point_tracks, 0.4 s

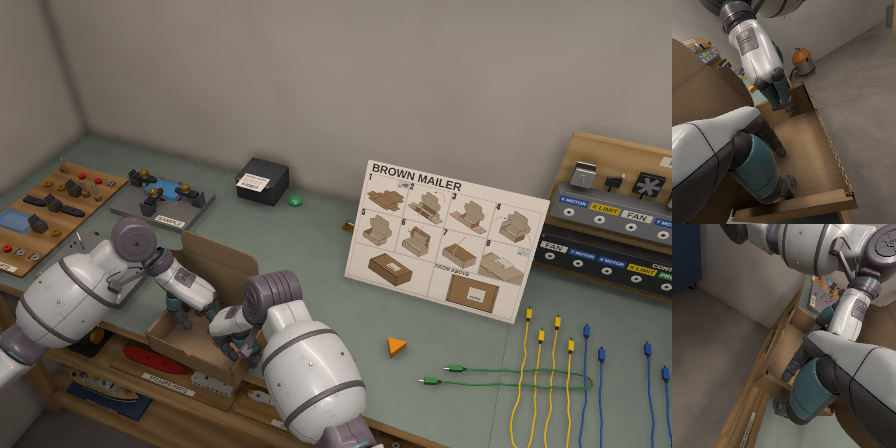R -194 280 1115, 13 75 65, -88 -21 42, 13, tips 22 36 152, 23 85 155, 9 54 92. L -308 228 1197, -3 75 67, -98 -16 13, 19, tips 22 -31 152, 22 -87 154, 9 -54 91. Base. Camera 1009, 3 -74 -68
0: (227.3, 320.6, 1.037)
1: (248.9, 359.2, 1.108)
2: (236.1, 354.1, 1.122)
3: (0.022, 0.036, 0.152)
4: (0.023, 0.085, 0.155)
5: (0.009, 0.054, 0.092)
10: (189.7, 289.1, 1.117)
11: (189.6, 323.0, 1.199)
12: (206.0, 326.1, 1.194)
13: (0.022, -0.031, 0.152)
14: (0.022, -0.087, 0.154)
15: (0.009, -0.054, 0.091)
base: (0.000, 0.000, 0.000)

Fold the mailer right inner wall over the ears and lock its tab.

0: (227.9, 322.5, 1.044)
1: (249.2, 360.5, 1.115)
2: (238.4, 356.3, 1.127)
3: (0.022, 0.038, 0.152)
4: (0.023, 0.079, 0.154)
5: (0.009, 0.054, 0.090)
10: (190.8, 293.6, 1.127)
11: (189.0, 326.7, 1.209)
12: (206.7, 330.4, 1.204)
13: (0.022, -0.028, 0.153)
14: (0.022, -0.087, 0.155)
